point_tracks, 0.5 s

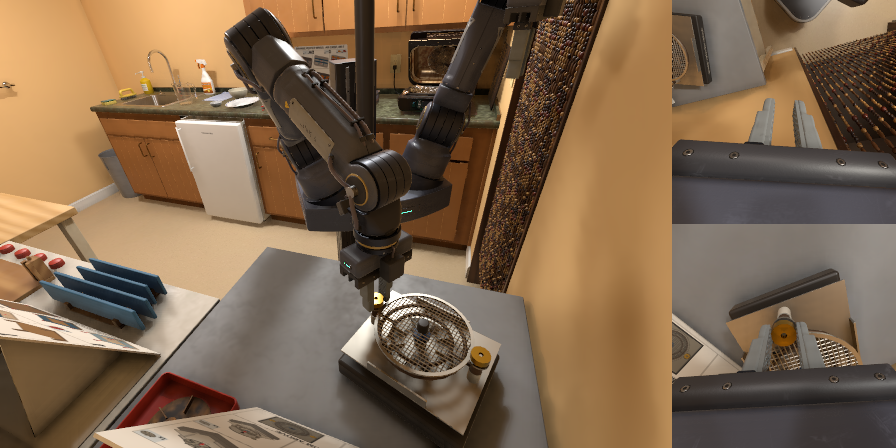R 70 128 529, 7 83 55, 81 -36 45, 26. L 322 -276 548, 7 83 55, 63 -47 62, 20. Base. Camera 539, -6 -83 -56
0: (375.8, 241.7, 0.463)
1: (365.1, 303.6, 0.519)
2: (385.1, 291.0, 0.539)
10: (534.7, -16.1, 0.481)
11: (517.8, 67.0, 0.560)
12: (511.9, 70.4, 0.535)
base: (0.000, 0.000, 0.000)

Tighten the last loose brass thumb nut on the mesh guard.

0: (375.8, 241.3, 0.463)
1: (369.4, 294.8, 0.534)
2: (380.2, 298.7, 0.525)
10: (534.7, -16.1, 0.481)
11: (517.8, 67.0, 0.560)
12: (511.9, 70.4, 0.536)
